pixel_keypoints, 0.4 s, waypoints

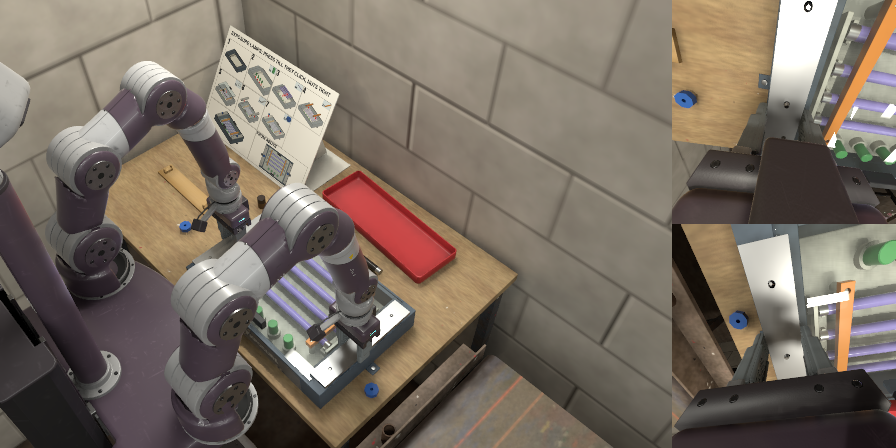R 36 250 1341, 1 66 75, -70 -53 48, 43. L -237 36 1532, 1 66 75, 70 54 -48, 43. Base. Camera 1241, -1 -66 -75

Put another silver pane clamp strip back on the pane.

R517632500530698498504665501 L391469500407535498388509502 B500500500
